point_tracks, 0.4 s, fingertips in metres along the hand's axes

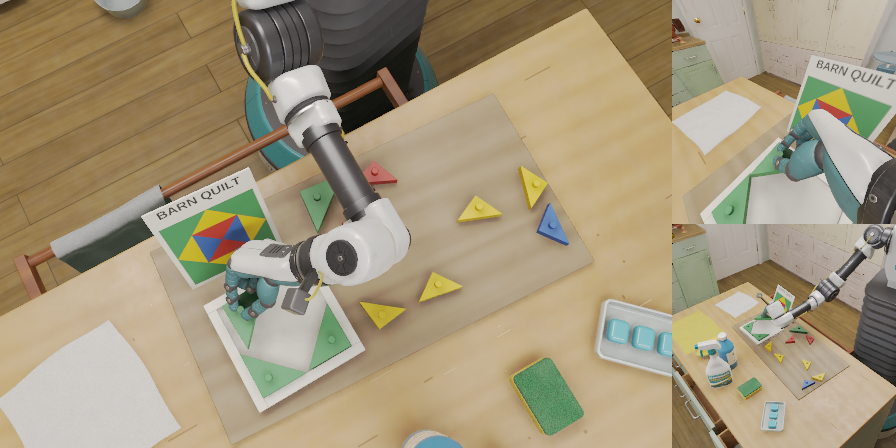R -136 116 892, -36 69 63, -81 -56 15, 2, tips 15 33 124, 16 55 126, 6 45 63, -10 43 56, -22 41 51. Base. Camera 1850, 0 -25 -97
0: (263.5, 249.0, 0.817)
1: (245.0, 309.8, 0.890)
2: (232.8, 300.8, 0.894)
3 thumb: (0.015, 0.033, 0.124)
4 index: (0.016, 0.055, 0.126)
5 middle: (0.006, 0.045, 0.063)
6 ring: (-0.010, 0.043, 0.056)
7 little: (-0.022, 0.041, 0.051)
base: (0.000, 0.000, 0.000)

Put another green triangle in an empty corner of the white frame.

0: (261.4, 255.1, 0.833)
1: (241.0, 312.7, 0.908)
2: (230.5, 304.1, 0.911)
3 thumb: (0.016, 0.038, 0.123)
4 index: (0.017, 0.050, 0.124)
5 middle: (0.006, 0.044, 0.064)
6 ring: (-0.011, 0.042, 0.057)
7 little: (-0.022, 0.042, 0.052)
